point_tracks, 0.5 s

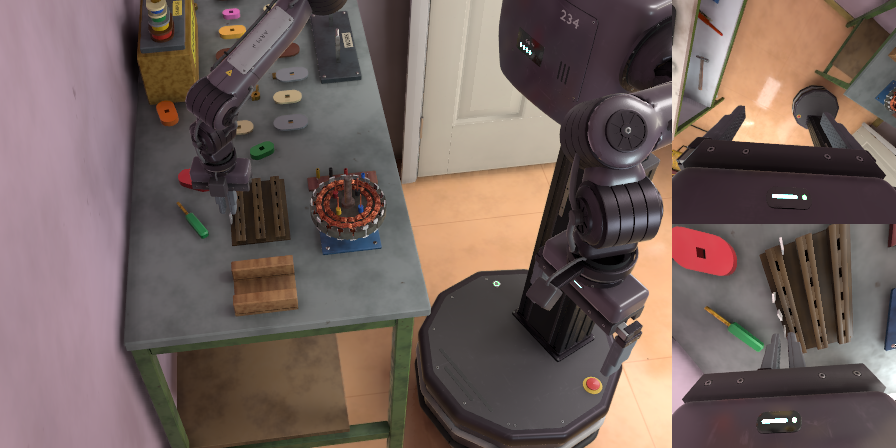R -219 -35 1622, 3 65 76, 100 5 -8, 10. L 278 121 938, 3 64 76, -53 -64 56, 110. Base. Camera 1269, -3 -65 -76
0: (218.7, 164.0, 1.531)
1: (219.6, 205.4, 1.623)
2: (234.3, 206.1, 1.621)
10: (595.9, 264.2, 0.846)
11: (535.8, 288.2, 0.974)
12: (613.4, 367.3, 0.902)
base: (0.000, 0.000, 0.000)

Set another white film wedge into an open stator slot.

0: (219.4, 166.2, 1.536)
1: (220.1, 207.2, 1.628)
2: (234.8, 207.9, 1.626)
10: (596.1, 263.9, 0.846)
11: (536.0, 288.0, 0.974)
12: (613.7, 367.0, 0.902)
